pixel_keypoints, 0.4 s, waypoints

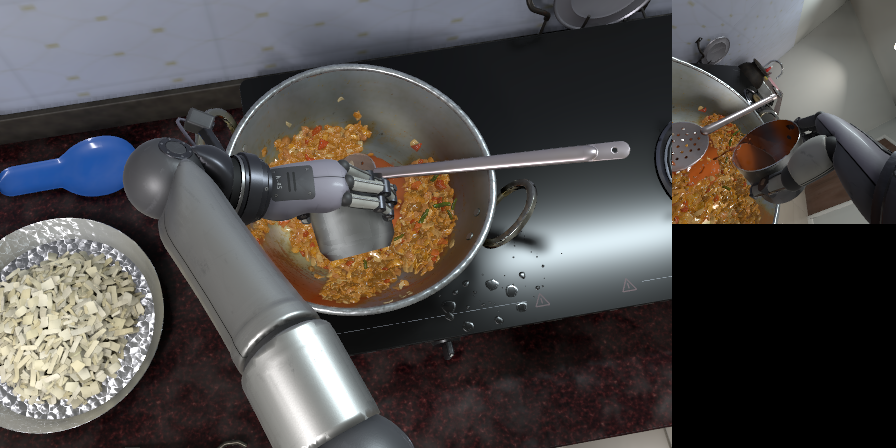R 11 -20 734, 40 31 86, 91 -25 -33, 79, tips 12 -7 104, 18 87 105, 3 82 105, -11 81 102. Camera 1000, -1 -36 -93

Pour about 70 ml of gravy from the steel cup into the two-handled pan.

R465440478474489488550466495t500532501i500487503m500491500r500496500
